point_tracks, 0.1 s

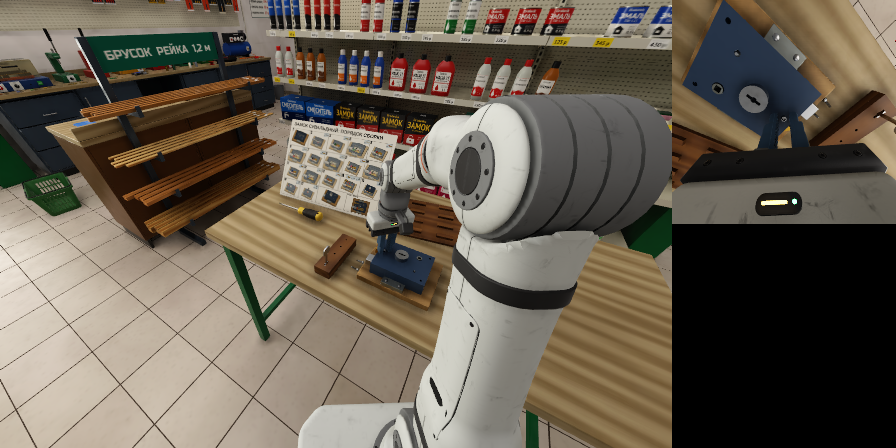R 137 66 689, 0 77 64, -97 16 -20, 15. Base. Camera 563, 0 -77 -64
0: (390.2, 212.7, 0.612)
1: (389.7, 245.6, 0.692)
2: (378.0, 247.8, 0.685)
base: (0.000, 0.000, 0.000)

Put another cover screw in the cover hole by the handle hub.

0: (390.8, 207.2, 0.601)
1: (390.1, 241.0, 0.682)
2: (378.4, 243.7, 0.674)
